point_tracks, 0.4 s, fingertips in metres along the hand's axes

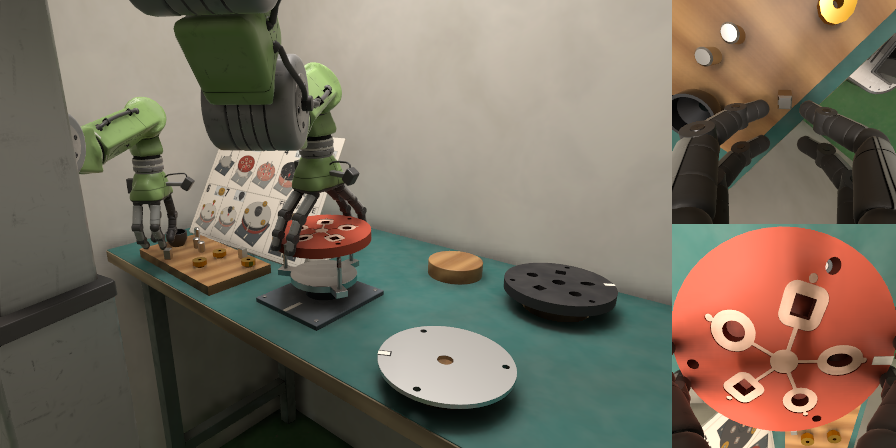R -25 22 871, 5 94 34, -68 28 -67, 126, tips 18 -90 135, 18 92 135, -18 92 135, -18 -92 136. L -385 33 1040, 2 95 30, -5 30 -95, 26, tips 18 21 147, 18 -21 147, -18 -21 147, -18 21 147. Base. Camera 406, -2 -95 -30
0: (316.9, 170.4, 0.831)
1: (348.0, 223.7, 0.921)
2: (291.2, 247.8, 0.822)
3 thumb: (0.018, -0.090, 0.135)
4 index: (0.018, 0.092, 0.135)
5 middle: (-0.018, 0.092, 0.135)
6 ring: (-0.018, -0.092, 0.136)
10: (149.9, 184.1, 1.004)
11: (152.9, 241.9, 1.018)
12: (161.4, 235.0, 1.062)
13 thumb: (0.018, 0.021, 0.147)
14 index: (0.018, -0.021, 0.147)
15 middle: (-0.018, -0.021, 0.147)
16 ring: (-0.018, 0.021, 0.147)
base: (0.000, 0.000, 0.000)

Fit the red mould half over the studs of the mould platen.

0: (317.4, 174.6, 0.833)
1: (348.4, 227.4, 0.923)
2: (291.7, 251.8, 0.825)
3 thumb: (0.018, -0.087, 0.137)
4 index: (0.018, 0.088, 0.137)
5 middle: (-0.018, 0.080, 0.142)
6 ring: (-0.018, -0.079, 0.142)
10: (149.9, 184.0, 1.004)
11: (152.9, 241.8, 1.018)
12: (161.4, 234.9, 1.062)
14 index: (0.018, -0.021, 0.146)
15 middle: (-0.018, -0.021, 0.146)
16 ring: (-0.018, 0.021, 0.146)
